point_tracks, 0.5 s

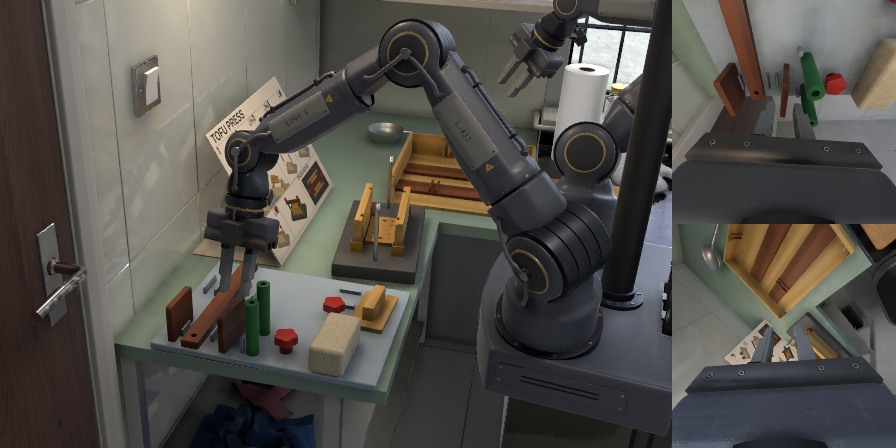R 362 -291 1688, -43 60 67, 42 79 -44, 29. L -165 103 1318, -14 98 17, 92 19 -33, 26. Base. Camera 1598, 3 -89 -45
0: (542.4, 41.0, 1.607)
1: (501.8, 75.8, 1.699)
2: (513.7, 92.5, 1.677)
10: (243.0, 214.2, 1.298)
11: (246.3, 288.9, 1.310)
12: (221.6, 282.8, 1.325)
base: (0.000, 0.000, 0.000)

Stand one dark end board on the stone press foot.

0: (542.4, 41.0, 1.607)
1: (501.7, 75.8, 1.699)
2: (513.6, 92.5, 1.677)
10: (241.4, 236.1, 1.305)
11: (244.2, 310.4, 1.316)
12: (219.7, 304.0, 1.331)
